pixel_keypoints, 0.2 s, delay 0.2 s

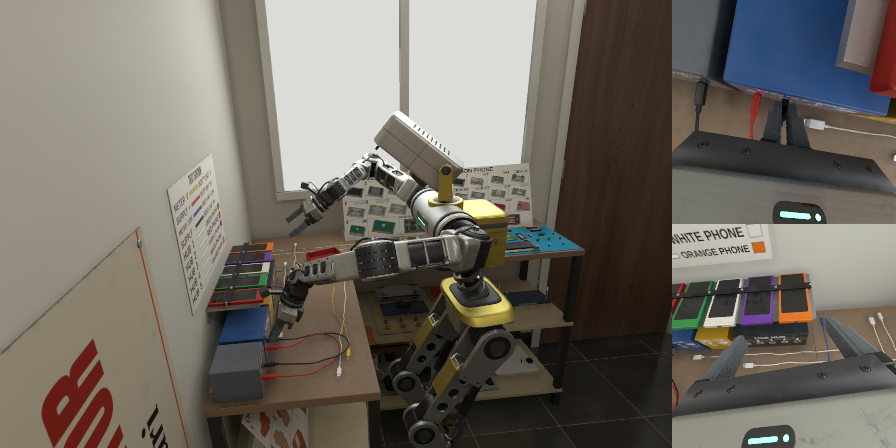R -162 8 1469, -79 60 13, -19 -43 88, 110. L -178 320 1169, -42 86 28, -7 -34 94, 9. Base. Camera 740, -6 -94 -34

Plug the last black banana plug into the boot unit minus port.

R488475499464519517476505520 L454615500438662496437668503 B500500500
